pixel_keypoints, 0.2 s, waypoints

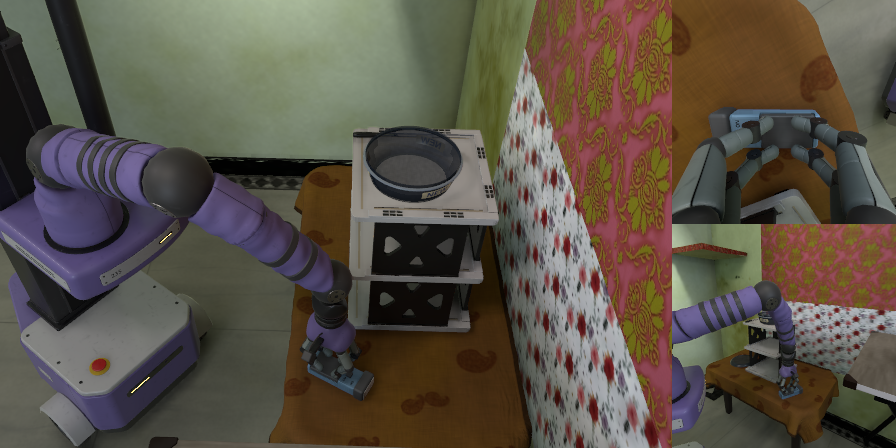R -10 277 1284, 0 71 70, -88 -34 34, 18, tips 18 -19 145, 18 16 144, -18 15 143, -18 -14 144. Camera 1146, 1 -71 -71

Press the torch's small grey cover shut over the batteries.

R498651488504709491491700489t500499500i500502500m500502500r500497500
